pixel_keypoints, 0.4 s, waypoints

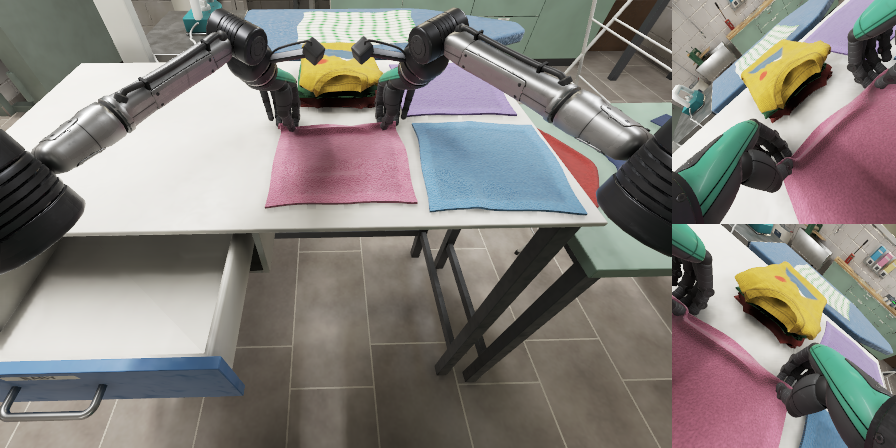R 99 -202 654, -6 68 73, -14 -73 67, 1, tips 17 45 120, 21 61 124, 4 60 124, -13 60 122, -28 62 110. L -92 -198 649, 7 68 73, -14 73 -67, 1, tips 18 -44 120, 21 -61 125, 4 -59 124, -13 -59 122, -28 -61 109. Base. Head 0 42. Camera 1283, 0 -65 -76

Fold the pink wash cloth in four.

R560261495549356498547351492t503525487i499480493m500491497r500496500l500496500 L441264496452359499454353493t502475486i499520492m500508497r500504500l500504500
